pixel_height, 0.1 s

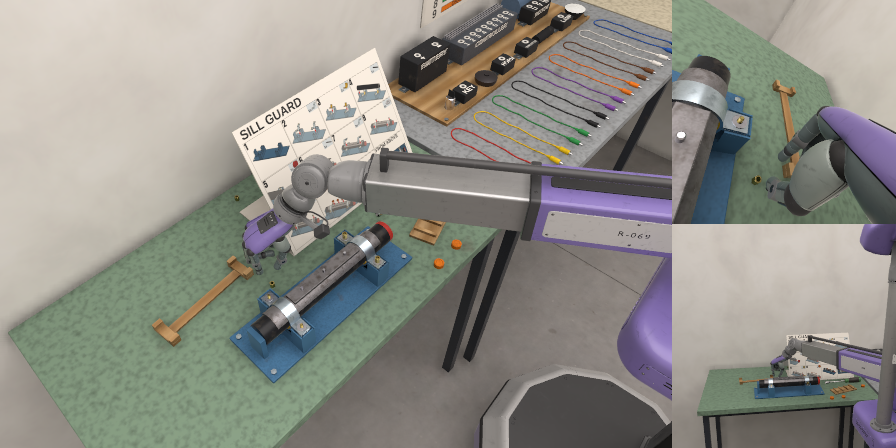R -154 863 641, 0 100 0, -94 -1 -34, 7, tips 15 29 122, 15 66 123, 7 36 87, -9 31 78, -18 32 70. Base. Camera 929, -2 75 66, 100 2 0

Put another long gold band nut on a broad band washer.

R268270054500501500499t500500500i500500500m500500500r500500499l500500501 B500500500
